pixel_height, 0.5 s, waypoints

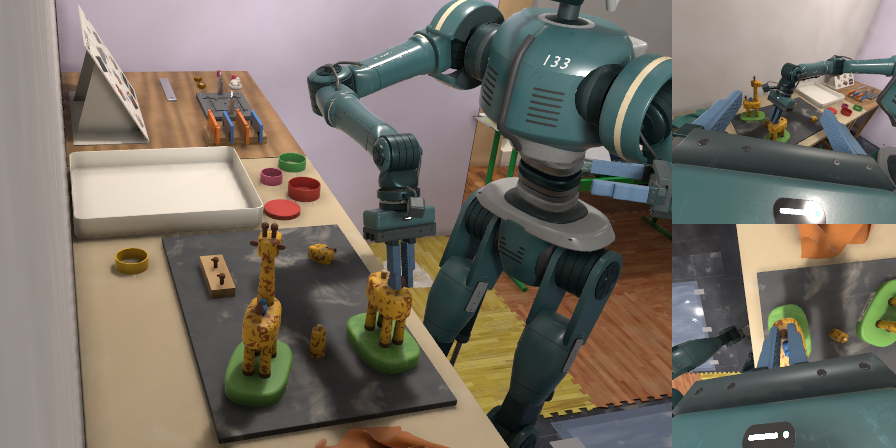R 170 677 1108, 14 94 -31, -89 -2 -45, 12. L 425 442 1053, -95 7 30, 30 13 94, 110. Base. Camera 845, 4 46 88, 100 -9 0

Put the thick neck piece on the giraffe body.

R400280167500500500510 L599176403 B500500500
